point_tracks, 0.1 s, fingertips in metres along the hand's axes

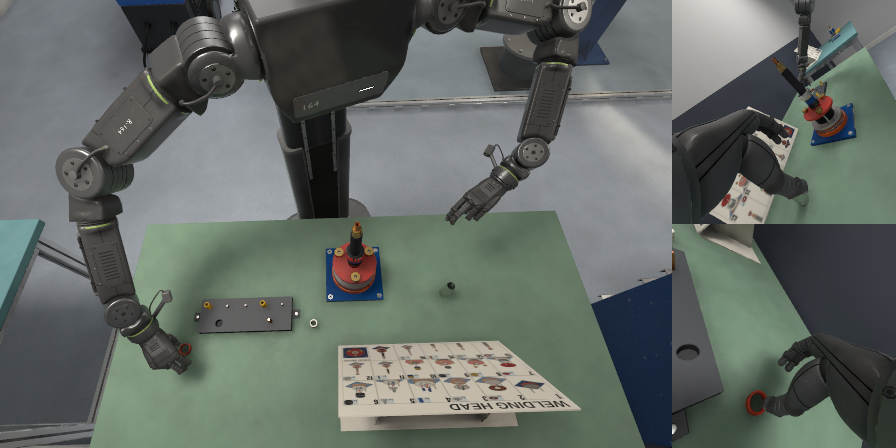R -388 324 838, 3 46 89, 57 72 -40, 44, tips 13 11 105, 20 68 106, 5 68 105, -8 34 55, -18 33 50. L 307 -23 833, -28 63 72, 75 -32 57, 59, tips 13 -4 104, 20 -75 105, 5 -75 105, -8 -34 56, -18 -33 50. Base. Camera 936, -2 -46 -89
0: (156.0, 345.8, 0.732)
1: (175.4, 341.4, 0.851)
2: (185.3, 363.8, 0.826)
3 thumb: (0.013, 0.011, 0.105)
4 index: (0.020, 0.068, 0.106)
5 middle: (0.005, 0.068, 0.105)
6 ring: (-0.008, 0.034, 0.055)
7 little: (-0.018, 0.033, 0.050)
10: (487.9, 178.9, 0.746)
11: (466.7, 209.2, 0.855)
12: (449.5, 218.8, 0.810)
13 thumb: (0.013, -0.004, 0.104)
14 index: (0.020, -0.075, 0.105)
15 middle: (0.005, -0.075, 0.105)
16 ring: (-0.008, -0.034, 0.056)
17 little: (-0.018, -0.033, 0.050)
base: (0.000, 0.000, 0.000)

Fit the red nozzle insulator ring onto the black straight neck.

0: (158.2, 346.4, 0.737)
1: (176.6, 341.9, 0.856)
2: (186.5, 364.4, 0.831)
7 little: (-0.017, 0.033, 0.049)
10: (487.8, 178.7, 0.746)
11: (466.5, 209.0, 0.856)
12: (449.4, 218.5, 0.811)
13 thumb: (0.013, -0.003, 0.104)
15 middle: (0.005, -0.074, 0.105)
